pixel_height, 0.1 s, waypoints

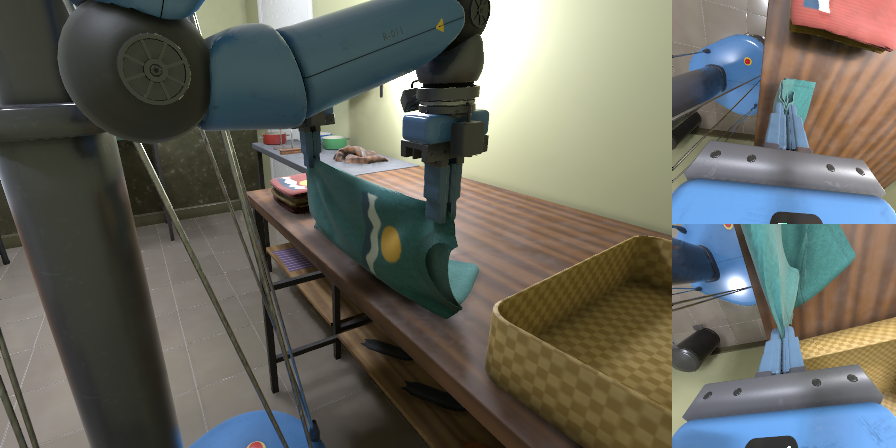R 132 163 473, 3 100 2, 88 -3 47, 6. L -54 164 814, 3 100 1, 88 -4 48, 5. Base. Camera 324, -1 35 94, 100 2 0

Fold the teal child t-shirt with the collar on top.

R432218151496500505501 L306165149497500507497 B500500500
